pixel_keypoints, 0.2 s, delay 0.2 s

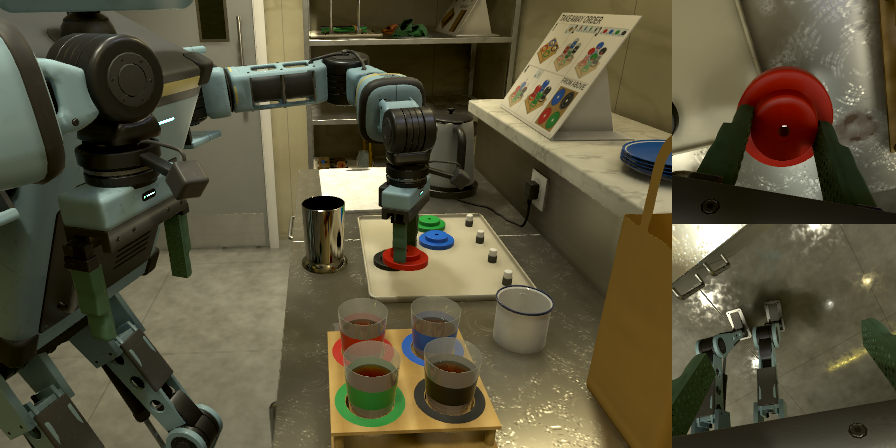R -190 69 509, 1 92 39, -32 38 -87, 110. L 120 43 885, 3 92 39, -45 36 -82, 45. Base. Camera 517, -1 -92 -40

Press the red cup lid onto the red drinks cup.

R289431500348559500263656500 L546435400537554405552532405 B500500500
